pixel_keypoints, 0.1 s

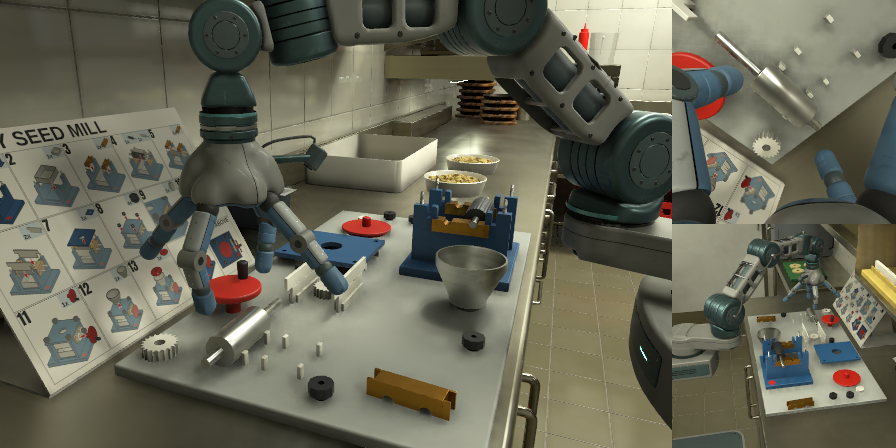R -113 62 608, -1 95 30, -39 27 -88, 98, tips 0 -59 157, 124 0 138, 0 58 158, -124 0 138. Base. Camera 1199, 1 -95 -30

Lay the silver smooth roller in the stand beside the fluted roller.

R395430502427557504369615498t500500500i500500500m500499500r500500500 B500500500
